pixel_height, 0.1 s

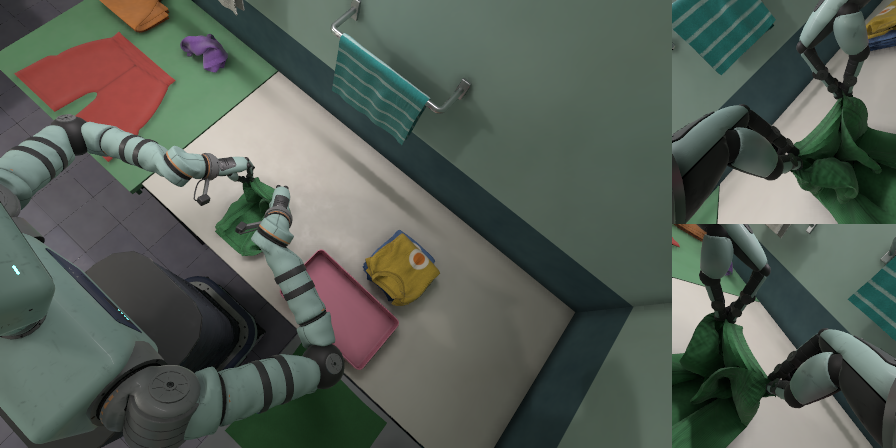R -63 913 358, -5 96 28, 24 -26 93, 0, tips 14 30 104, 18 38 104, 4 35 104. L -147 913 419, 29 96 3, -82 27 -50, 0, tips 14 -30 105, 18 -42 105, 3 -37 105. Base. Camera 1037, 9 95 31, 100 -10 0

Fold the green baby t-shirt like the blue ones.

R272208113504499499500t504534481i496478487m501491493 L242186114502502497500t504463478i497525485m502511493 B500500500
